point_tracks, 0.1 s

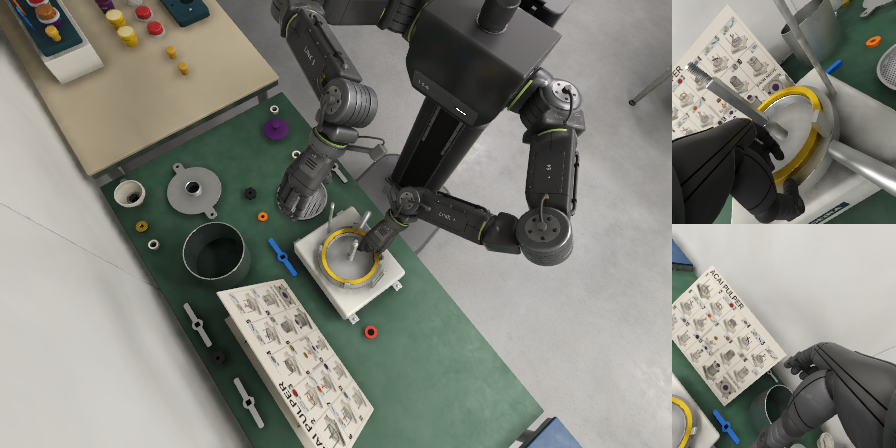R -47 -50 723, -7 35 93, -66 69 -31, 81, tips 13 -10 103, 18 89 104, 3 89 105, -11 90 102, -24 88 86. L 96 54 1056, -7 36 93, 76 -59 29, 14, tips 14 -21 90, 14 -58 91, 5 -36 61, -8 -34 52, -18 -33 47. Base. Camera 1844, 7 -36 -93
0: (311.2, 165.4, 0.611)
1: (327.9, 179.6, 0.739)
2: (292.0, 214.6, 0.708)
3: (0.013, -0.010, 0.103)
4: (0.018, 0.089, 0.104)
5: (0.003, 0.089, 0.105)
6: (-0.011, 0.090, 0.102)
7: (-0.024, 0.088, 0.086)
10: (377.2, 227.5, 0.944)
11: (374.0, 238.8, 1.061)
12: (365.1, 246.1, 1.051)
13: (0.014, -0.021, 0.090)
14: (0.014, -0.058, 0.091)
15: (0.005, -0.036, 0.061)
16: (-0.008, -0.034, 0.052)
17: (-0.018, -0.033, 0.047)
base: (0.000, 0.000, 0.000)

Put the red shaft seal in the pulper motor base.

0: (311.1, 165.3, 0.611)
1: (327.9, 179.5, 0.739)
2: (292.0, 214.6, 0.708)
10: (378.1, 226.2, 0.936)
11: (374.8, 237.7, 1.052)
12: (365.8, 245.1, 1.042)
15: (0.005, -0.036, 0.062)
16: (-0.008, -0.034, 0.053)
17: (-0.017, -0.032, 0.048)
